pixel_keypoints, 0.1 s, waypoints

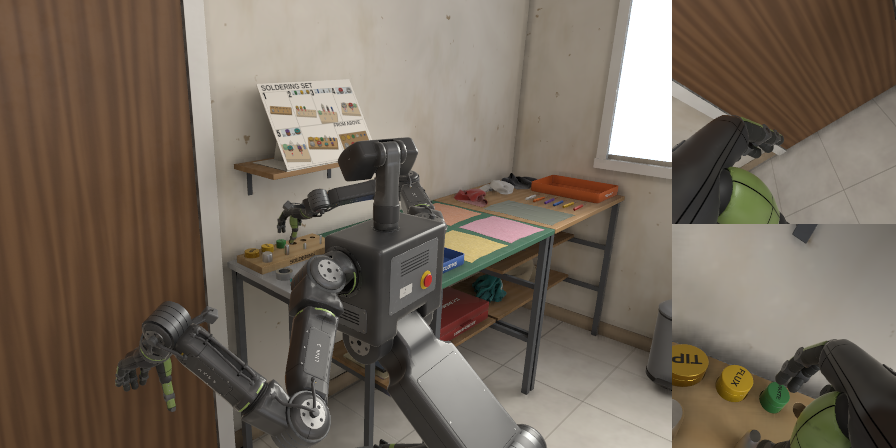R -173 38 1879, -27 85 45, -52 -52 68, 55, tips 15 12 124, 24 82 125, 6 82 125, -10 40 66, -21 39 60. L -359 335 1062, 0 95 31, 75 21 -63, 96, tips 15 12 123, 21 -106 124, 4 -106 125, -13 -107 122, -28 -104 102. Base. Camera 711, 0 -95 -31

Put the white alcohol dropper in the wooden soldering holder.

R463469497459521499451507496t500501500i500501500m500500500r500500500l500500500 L313670500335768500304733500 B501501500
